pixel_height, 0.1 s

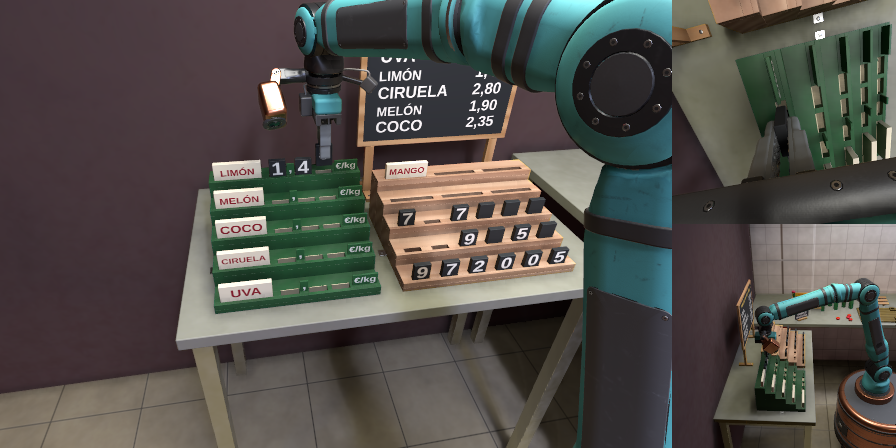R -18 367 793, 1 100 -1, 18 -1 -98, 10. Camera 526, 1 57 82, 100 -2 0

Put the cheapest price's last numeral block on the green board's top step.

R323154148500500500490
